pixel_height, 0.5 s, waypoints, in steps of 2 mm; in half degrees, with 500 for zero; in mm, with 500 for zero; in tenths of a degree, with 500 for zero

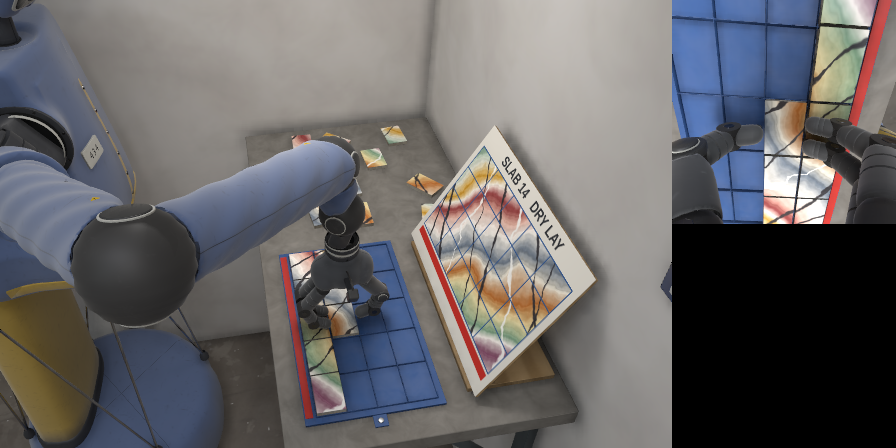R 0 951 802, 0 100 0, -98 0 -17, 48, tips 0 -36 159, 15 34 160, -15 34 160. Base. Camera 1810, -1 66 75, 100 1 0

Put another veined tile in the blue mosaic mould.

R344284446500500500501t500500500i500501500m500501501 B500500500
